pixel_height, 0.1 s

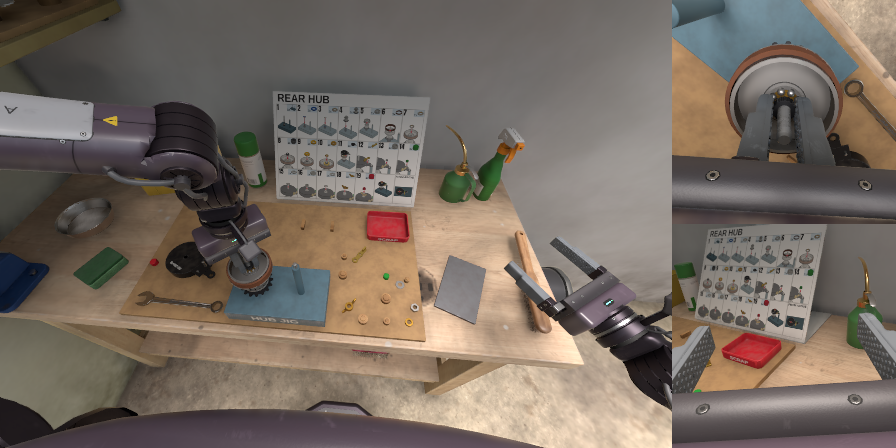R 359 409 258, -44 0 90, 90 0 44, 110. L -174 458 275, 0 100 0, -83 0 -56, 16. Base. Camera 623, 0 78 63, 100 0 0

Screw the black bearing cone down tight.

R537255214 L246262165500510500511 B500500500
